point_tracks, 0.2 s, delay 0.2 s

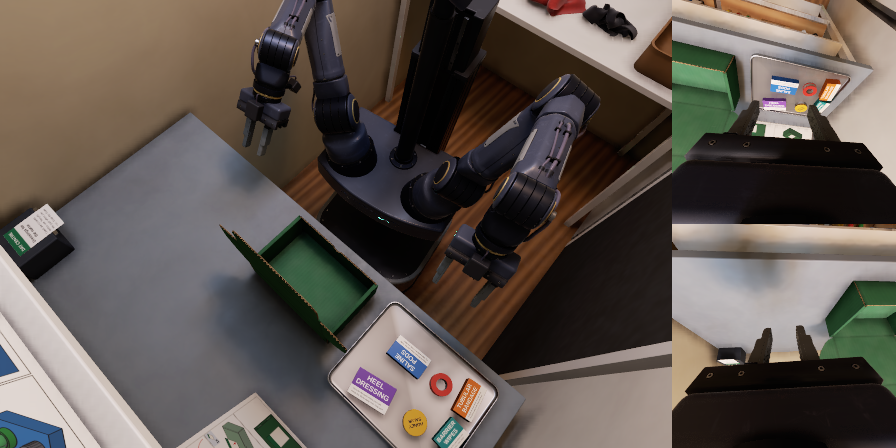R -192 -184 953, -33 78 54, 82 52 -25, 34. L 228 120 762, -25 70 67, 82 52 -24, 70. Base. Camera 947, 0 -41 -91
0: (265.6, 96.9, 0.889)
1: (244.8, 139.6, 0.960)
2: (262.4, 150.4, 0.947)
10: (488.3, 245.0, 0.681)
11: (477.7, 300.5, 0.751)
12: (435.3, 273.9, 0.772)
base: (0.000, 0.000, 0.000)

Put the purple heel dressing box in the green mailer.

0: (265.5, 99.3, 0.886)
1: (244.6, 141.8, 0.958)
2: (262.3, 152.7, 0.945)
10: (488.9, 249.6, 0.681)
11: (478.1, 304.3, 0.752)
12: (435.8, 277.6, 0.773)
base: (0.034, 0.033, -0.062)
